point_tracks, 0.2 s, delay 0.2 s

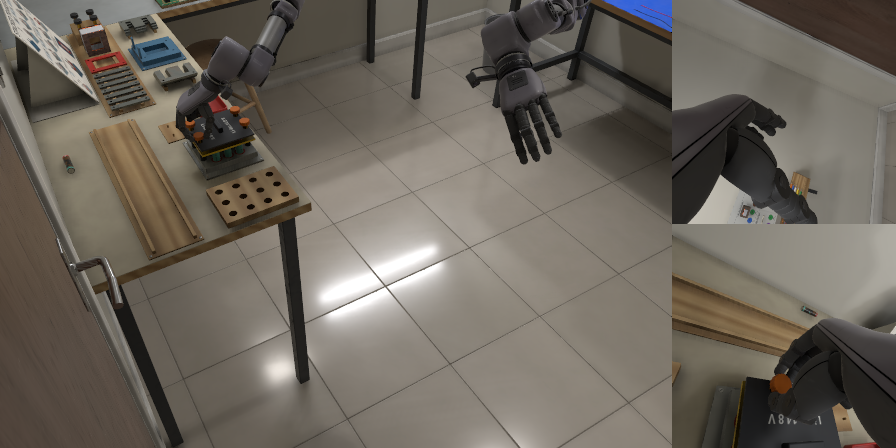R -342 -222 1527, 3 73 68, -99 10 -5, 19, tips 15 30 124, 22 65 125, 5 64 125, -12 42 56, -28 40 51. L 348 -135 1092, 41 90 17, 33 -32 89, 96, tips 15 12 123, 26 -105 124, 5 -106 125, -16 -106 122, -40 -102 103. Base. Camera 1778, -2 -73 -69
0: (188.5, 91.6, 1.445)
1: (205.9, 133.3, 1.528)
2: (190.0, 134.6, 1.526)
3: (0.015, 0.030, 0.124)
4: (0.022, 0.065, 0.125)
5: (0.005, 0.064, 0.125)
6: (-0.012, 0.042, 0.056)
7: (-0.028, 0.040, 0.051)
10: (505.5, 84.3, 1.072)
11: (531.0, 140.8, 1.144)
12: (528.1, 154.3, 1.041)
13: (0.015, 0.012, 0.123)
14: (0.026, -0.105, 0.124)
15: (0.005, -0.106, 0.125)
16: (-0.016, -0.106, 0.122)
17: (-0.040, -0.102, 0.103)
base: (0.000, 0.000, 0.000)

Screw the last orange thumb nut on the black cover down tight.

0: (188.3, 92.0, 1.444)
1: (200.0, 136.2, 1.520)
2: (194.6, 132.2, 1.533)
3: (0.016, 0.037, 0.123)
4: (0.022, 0.061, 0.124)
5: (0.005, 0.059, 0.124)
7: (-0.027, 0.039, 0.052)
10: (505.4, 84.3, 1.072)
11: (530.9, 140.8, 1.144)
12: (527.9, 154.3, 1.041)
